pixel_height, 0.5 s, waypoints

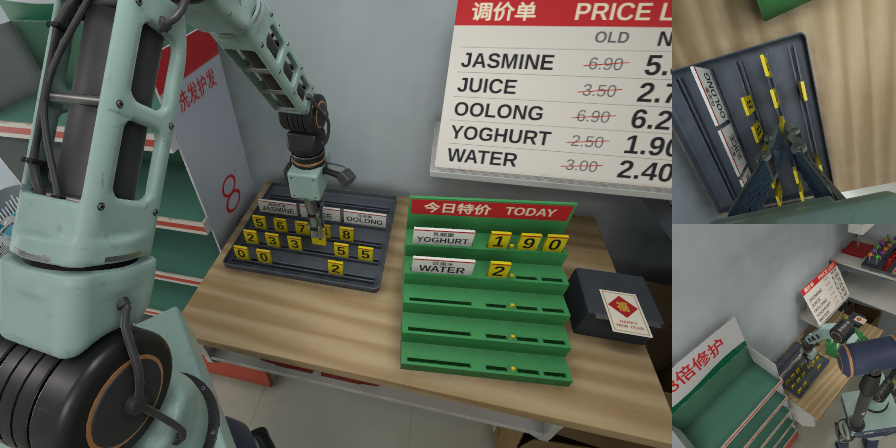R -71 558 588, 0 100 1, -24 1 -97, 5. Base. Camera 658, -4 68 73, 100 5 0

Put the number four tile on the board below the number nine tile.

R352228183499497499495
